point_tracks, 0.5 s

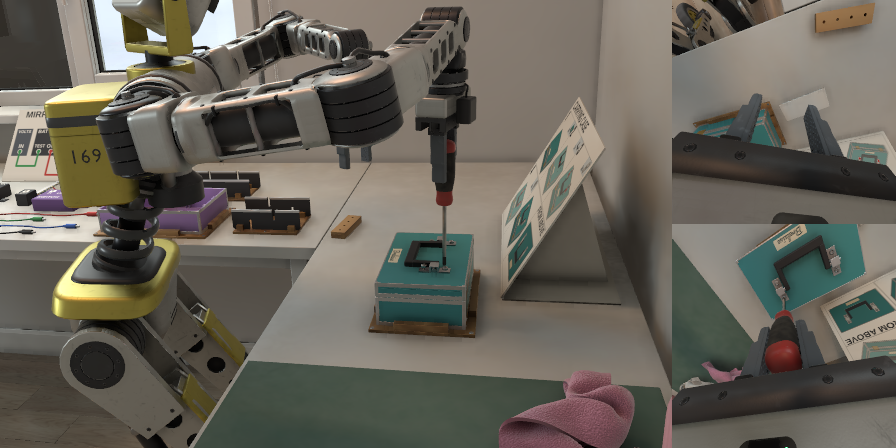R 164 -81 1075, 5 94 35, 47 -33 82, 29. L 38 -125 1355, 6 94 35, 68 -29 67, 52. Base. Camera 552, -6 -94 -34
0: (443.0, 90.9, 1.033)
1: (437.1, 174.4, 1.055)
2: (448.2, 165.8, 1.095)
10: (351.2, 95.1, 1.314)
11: (366.9, 153.3, 1.380)
12: (342.0, 162.0, 1.331)
base: (0.000, 0.000, 0.000)

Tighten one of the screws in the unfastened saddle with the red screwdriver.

0: (442.9, 95.7, 1.037)
1: (444.1, 176.3, 1.068)
2: (441.8, 172.7, 1.087)
10: (351.2, 95.1, 1.314)
11: (366.9, 153.3, 1.380)
12: (342.0, 162.1, 1.331)
